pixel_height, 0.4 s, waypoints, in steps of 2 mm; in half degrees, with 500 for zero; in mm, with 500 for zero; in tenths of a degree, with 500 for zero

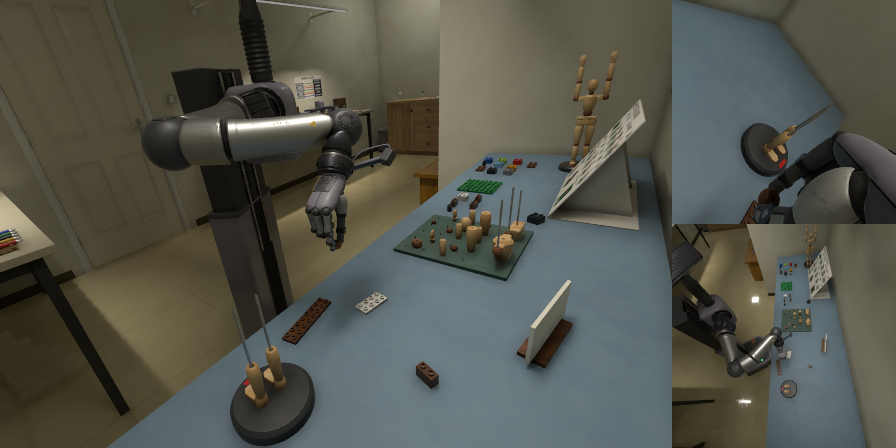R -30 247 485, 3 100 -4, -52 -2 -86, 6, tips 13 25 105, 13 50 106, 5 37 56, -9 35 50. Base. Camera 1143, -5 40 91, 99 12 0

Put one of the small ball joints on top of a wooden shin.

R278258466499556501494t501508498i501493498m500500501r500500500 B500500500
